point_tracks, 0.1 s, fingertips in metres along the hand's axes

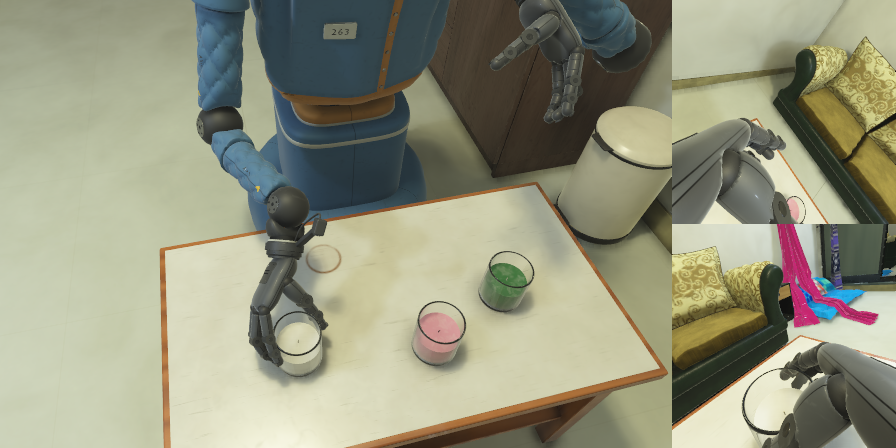R -63 190 832, 47 86 18, -76 50 -41, 80, tips 17 1 125, 28 97 125, 6 96 125, -17 94 121. L 277 -195 705, -52 85 -12, -84 -53 -13, 96, tips 17 13 122, 29 -106 123, 6 -107 125, -18 -107 121. Camera 1281, 1 -63 -77
0: (261.6, 276.0, 0.810)
1: (320.5, 319.5, 0.853)
2: (273.2, 355.1, 0.812)
3 thumb: (0.017, 0.001, 0.125)
4 index: (0.028, 0.097, 0.125)
5 middle: (0.006, 0.096, 0.125)
6 ring: (-0.017, 0.094, 0.121)
10: (570.5, 17.3, 0.719)
11: (498.2, 61.5, 0.697)
12: (562.8, 108.2, 0.712)
13 thumb: (0.017, 0.013, 0.122)
14 index: (0.029, -0.106, 0.123)
15 middle: (0.006, -0.107, 0.125)
16 ring: (-0.018, -0.107, 0.121)

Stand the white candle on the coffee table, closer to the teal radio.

0: (262.5, 276.1, 0.811)
1: (324.0, 317.3, 0.857)
2: (270.8, 357.4, 0.810)
3 thumb: (0.017, -0.008, 0.123)
4 index: (0.029, 0.103, 0.124)
5 middle: (0.006, 0.106, 0.124)
6 ring: (-0.018, 0.103, 0.121)
10: (570.5, 17.1, 0.719)
11: (498.3, 61.3, 0.697)
12: (562.9, 108.1, 0.712)
